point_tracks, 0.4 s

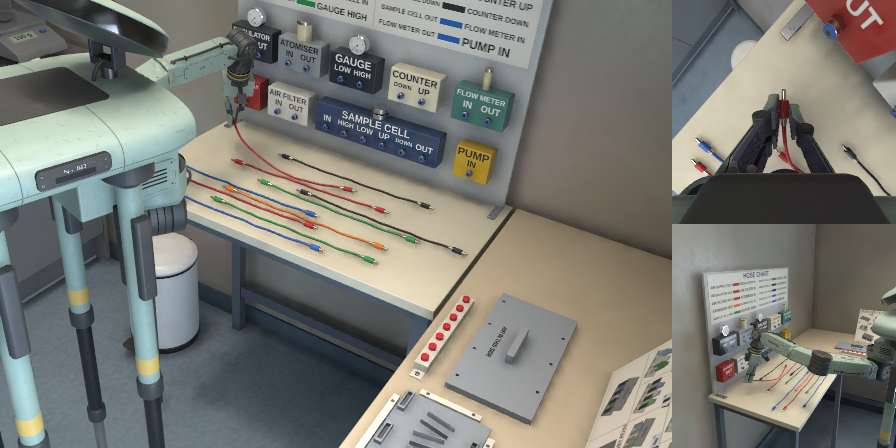R -293 -309 2074, -19 64 74, 96 -5 29, 11. Base. Camera 984, 8 -84 -54
0: (236.6, 82.2, 1.985)
1: (227.4, 115.3, 2.070)
2: (238.4, 115.2, 2.079)
base: (0.000, 0.000, 0.000)

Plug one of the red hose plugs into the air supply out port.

0: (231.8, 78.1, 1.985)
1: (227.8, 110.7, 2.076)
2: (234.8, 111.6, 2.077)
